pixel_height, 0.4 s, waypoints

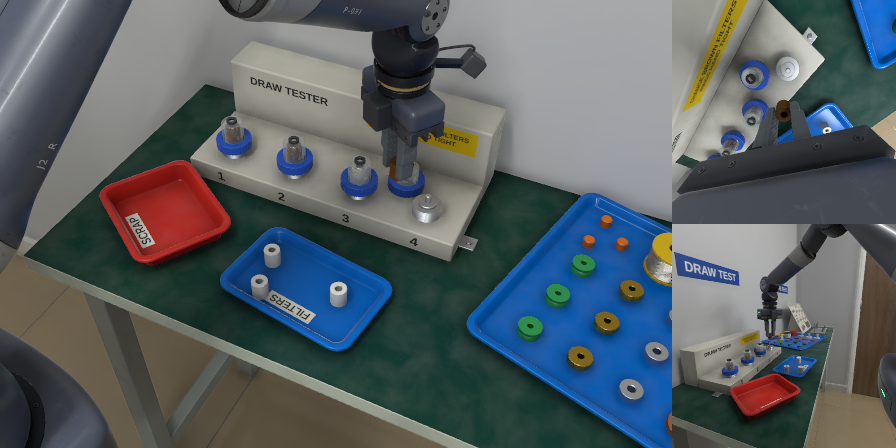R 80 596 698, 1 100 1, 49 0 -87, 20. Base. Camera 722, 0 71 70, 100 0 0

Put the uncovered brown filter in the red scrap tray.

R273165126500475501496 B500500500
